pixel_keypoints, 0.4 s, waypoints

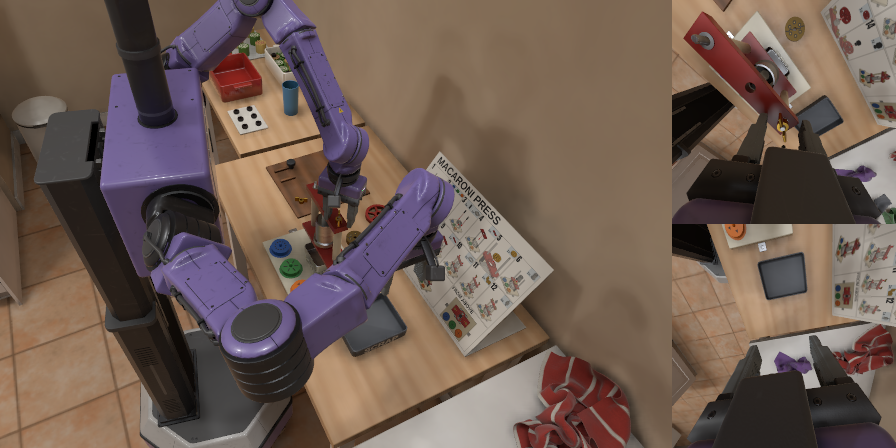R 122 101 887, -5 67 74, 90 -29 33, 70. L 8 -17 1101, -5 67 74, 92 32 -23, 46. Base. Camera 1825, 5 -67 -74

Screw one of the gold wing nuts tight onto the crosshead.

R576517501 L506428500516494500490481500 B500500500
